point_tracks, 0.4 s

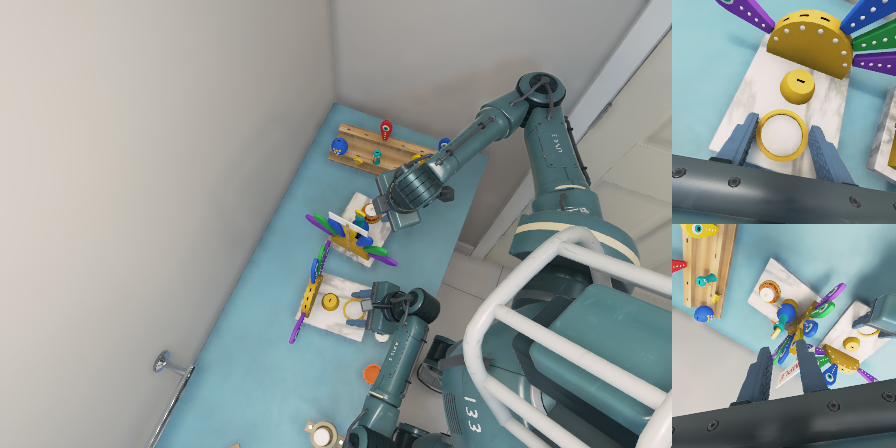R 101 -30 993, -18 16 97, 30 95 -10, 27. L 45 204 1137, -63 16 76, 19 -91 36, 56. Base. Camera 1163, -4 -37 -93
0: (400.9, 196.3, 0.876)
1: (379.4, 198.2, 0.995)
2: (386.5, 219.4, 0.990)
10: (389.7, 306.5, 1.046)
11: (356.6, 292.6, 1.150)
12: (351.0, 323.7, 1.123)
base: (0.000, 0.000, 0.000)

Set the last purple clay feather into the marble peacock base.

0: (430.0, 159.9, 0.906)
1: (409.1, 168.5, 1.027)
2: (411.2, 189.4, 1.017)
10: (387.5, 309.1, 1.057)
11: (355.1, 298.1, 1.161)
12: (350.5, 325.1, 1.136)
